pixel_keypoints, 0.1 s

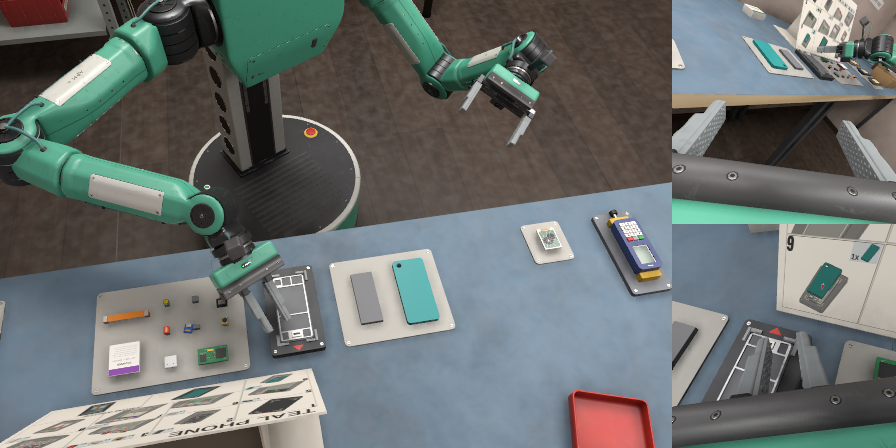R -101 160 952, 48 87 10, -80 49 -36, 25. L 313 -204 1167, -53 79 -32, -82 -57 -4, 110. Base. Camera 1755, 2 -57 -82

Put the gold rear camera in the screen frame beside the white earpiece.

R386555496440626504421653501 L675288501625323501676377501 B500500500
